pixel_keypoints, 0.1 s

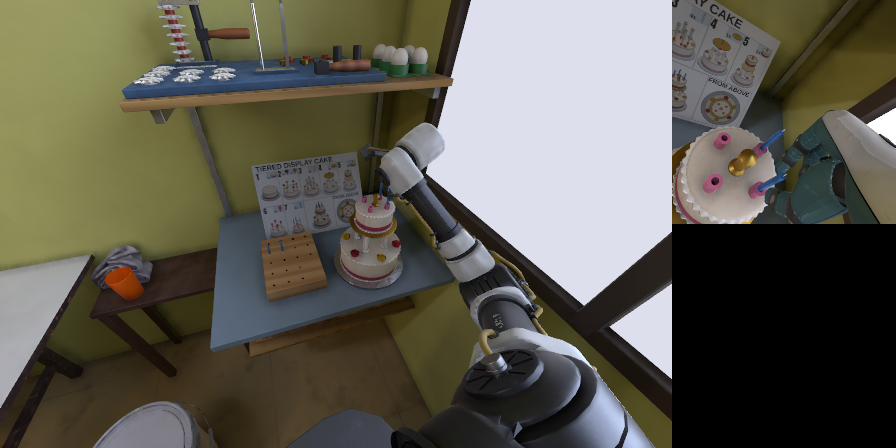R 152 -91 699, -1 69 72, 5 -72 69, 8, tips 15 29 124, 15 60 127, 7 44 68, -10 41 61, -21 40 55. Base. Head -32 40. Camera 699, 0 -76 -65

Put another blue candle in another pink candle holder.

R561394499553456495552444503t500499500i499507498m500500504r500500504l500500501
